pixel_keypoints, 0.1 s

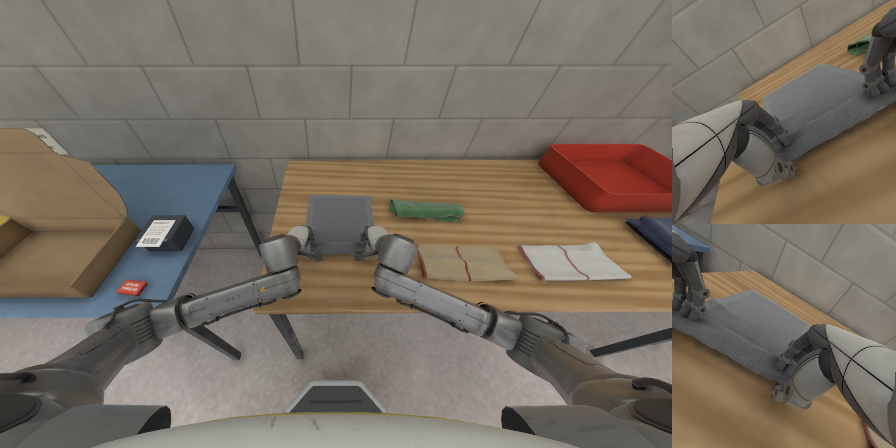R 98 88 748, -14 55 82, -1 -83 56, 24, tips 15 31 134, 25 71 136, 7 71 135, -11 72 132. L -85 87 749, 15 55 82, -2 83 -55, 23, tips 15 -31 134, 25 -70 135, 7 -70 135, -11 -71 131. Base. Head 0 49. Camera 644, 0 -66 -75

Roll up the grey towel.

R538511505529550501527528508t500500500i500500500m500500500r500500500 L464511505473549501474528508t500501500i500500500m500498501r500499500 B500500500
